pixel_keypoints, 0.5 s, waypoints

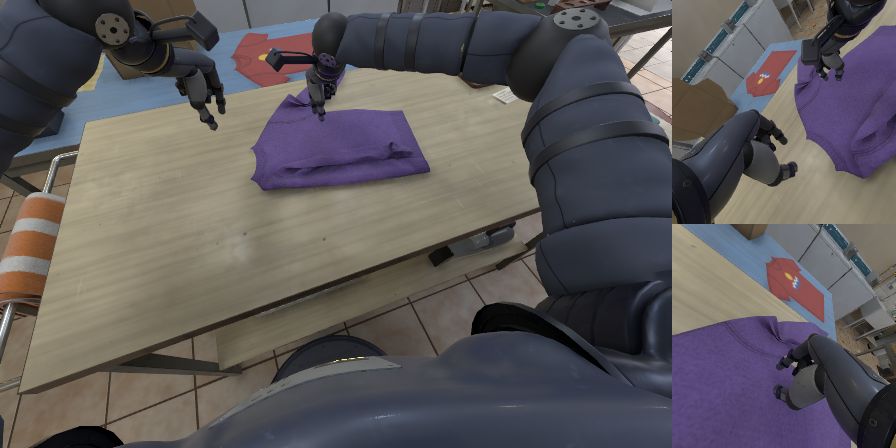R -45 -286 635, 0 53 85, -26 -82 51, 12, tips 11 27 124, 21 64 129, 6 44 73, -10 40 65, -21 39 59. L -226 -206 473, 0 52 85, -9 85 -52, 18, tips 15 -24 125, 15 -70 126, 7 -44 75, -10 -40 66, -22 -39 60. Base. Head -15 58. Camera 1295, 0 -53 -85

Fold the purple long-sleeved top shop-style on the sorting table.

R474241499480327493476312505t502490500i496511498m500500502r500500501l500500500 L348228500376346497384326503t500500500i500500500m500500500r500500500l500500500
